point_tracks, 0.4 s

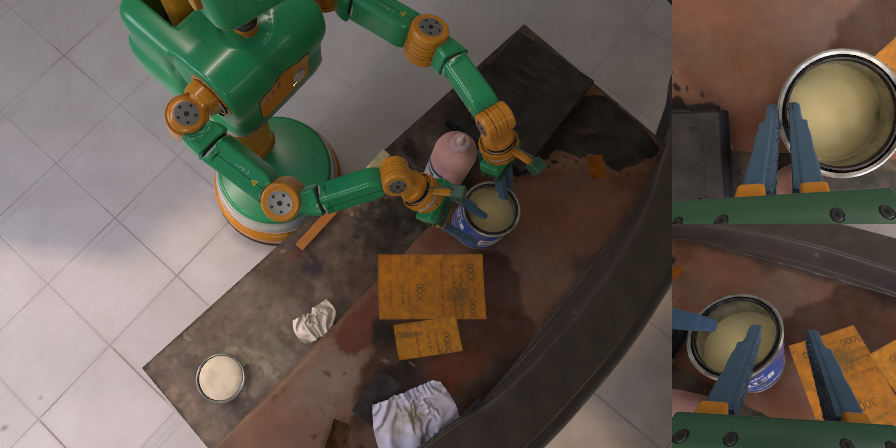R 271 7 1098, 74 39 55, -38 92 -14, 44. L 349 -68 1160, 32 48 81, -60 77 -21, 9. Camera 1223, -1 -26 -97
0: (434.9, 200.9, 1.033)
1: (480.3, 211.2, 1.103)
2: (469.0, 241.6, 1.094)
10: (499.6, 156.1, 1.062)
11: (501.0, 195.1, 1.157)
12: (508.5, 184.6, 1.163)

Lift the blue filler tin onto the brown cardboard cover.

0: (411.3, 205.2, 1.041)
1: (452.7, 220.3, 1.119)
2: (430.6, 244.3, 1.126)
10: (500.1, 156.1, 1.063)
11: (502.3, 193.8, 1.158)
12: (507.5, 186.4, 1.163)
